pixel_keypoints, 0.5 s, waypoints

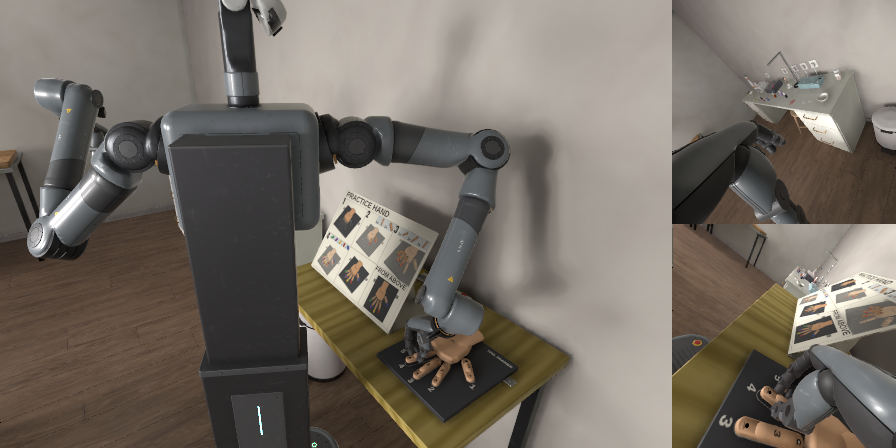R 204 326 919, -1 91 41, -39 -38 84, 10, tips 17 32 123, 24 58 125, 6 58 124, -14 43 57. L -663 -178 1049, 0 91 41, 10 41 -91, 96, tips 17 13 122, 29 -106 123, 6 -107 125, -18 -107 121. Base. Camera 716, 0 -91 -42

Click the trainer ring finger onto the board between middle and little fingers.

R584635502581697506577689497t504531487i499482493m500486492r500500500 L260343500 B500500500
